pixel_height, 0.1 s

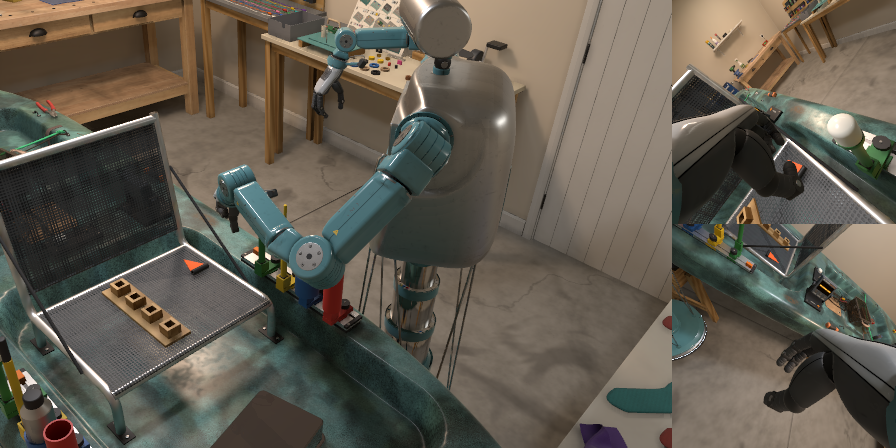R 41 816 1883, 28 95 14, -85 31 -43, 43, tips 15 18 125, 24 76 126, 6 76 125. L -212 896 1319, -2 100 7, 48 7 -88, 18, tips 16 -21 106, 18 -66 107, 6 -43 74. Base. Camera 1066, 4 55 83, 100 -6 0

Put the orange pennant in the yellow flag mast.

R331108249500500500499t500500500i500501500m500500500 L219229144503493501498t501498500i500499500m500500500 B500500500
